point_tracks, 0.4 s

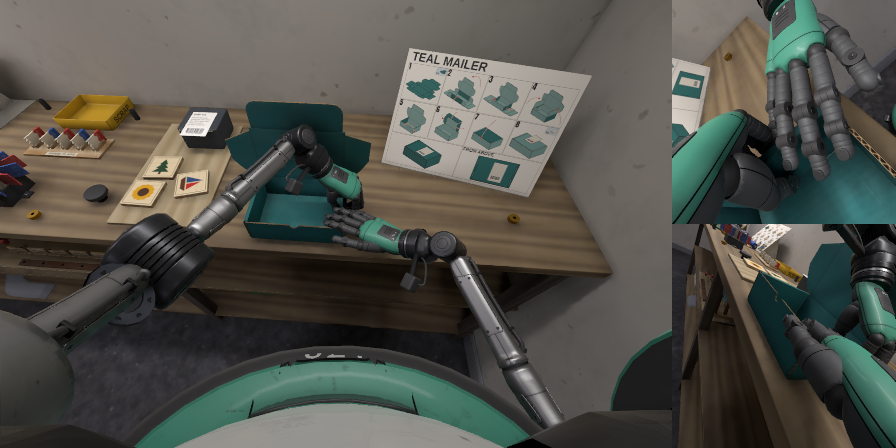R 45 69 642, -40 45 80, -72 -69 2, 29, tips 55 104 74, 27 144 96, 4 152 103, -16 151 89, -40 122 86. L 21 -30 688, 0 57 82, -98 -16 11, 7, tips 16 -36 124, 21 -59 125, 5 -58 125, -13 -56 121, -27 -61 109. Base. Head -1 55. Camera 1437, 0 -57 -82
0: (380.6, 230.3, 0.547)
1: (361.3, 258.8, 0.642)
2: (346.3, 244.5, 0.643)
3: (0.055, 0.104, 0.074)
4: (0.027, 0.144, 0.096)
5: (0.004, 0.152, 0.103)
6: (-0.016, 0.151, 0.089)
7: (-0.040, 0.122, 0.086)
10: (344.2, 178.2, 0.589)
11: (337.8, 210.4, 0.689)
12: (348.3, 212.0, 0.686)
13: (0.016, -0.036, 0.124)
14: (0.021, -0.059, 0.125)
15: (0.005, -0.058, 0.125)
16: (-0.013, -0.056, 0.121)
17: (-0.027, -0.061, 0.109)
base: (0.000, 0.000, 0.000)
head: (-0.020, 0.955)

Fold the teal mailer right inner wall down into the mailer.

0: (378.5, 232.4, 0.563)
1: (361.4, 263.1, 0.653)
2: (347.5, 250.4, 0.657)
4: (0.027, 0.142, 0.099)
5: (0.003, 0.148, 0.108)
6: (-0.025, 0.126, 0.114)
7: (-0.040, 0.123, 0.085)
10: (344.0, 178.0, 0.591)
11: (333.7, 209.6, 0.692)
12: (352.0, 212.5, 0.687)
13: (0.015, -0.024, 0.124)
14: (0.021, -0.072, 0.125)
15: (0.005, -0.070, 0.125)
16: (-0.013, -0.069, 0.121)
17: (-0.027, -0.073, 0.109)
